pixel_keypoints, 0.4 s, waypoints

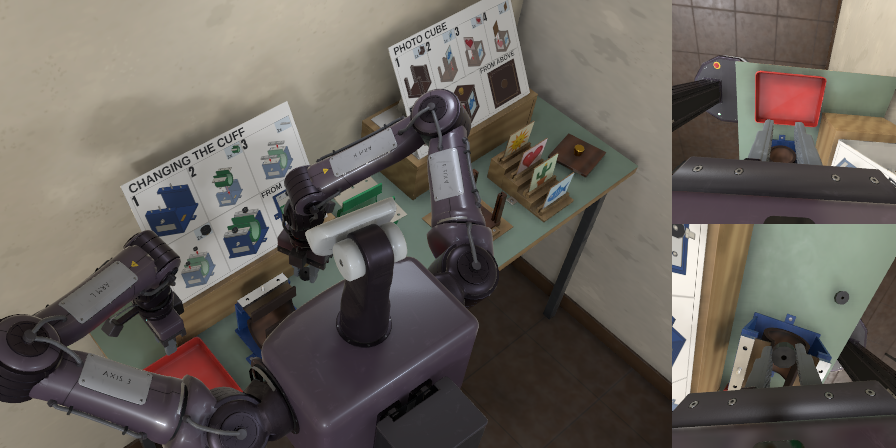R -66 108 1716, -2 63 77, 89 36 -27, 28. L -322 223 1479, -2 64 77, -63 -61 48, 26. Base. Camera 1572, 2 -64 -77

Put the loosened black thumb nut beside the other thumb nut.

R546524513534566513549580511 L321621500325662500337686500
